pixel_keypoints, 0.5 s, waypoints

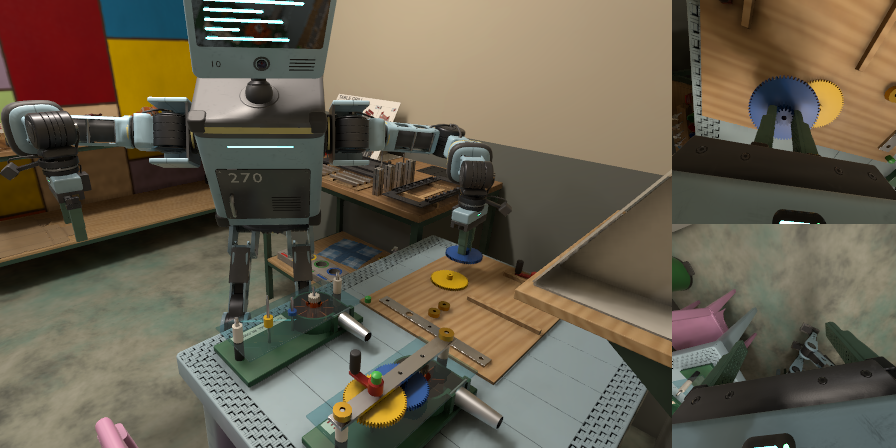R -568 5 900, -2 92 39, -65 -31 69, 110. L 351 66 1127, -1 92 40, -68 28 -67, 21. Base. Camera 1308, 2 -92 -40

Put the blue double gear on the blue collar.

R227422500 L580473392571544400578538395 B500500500
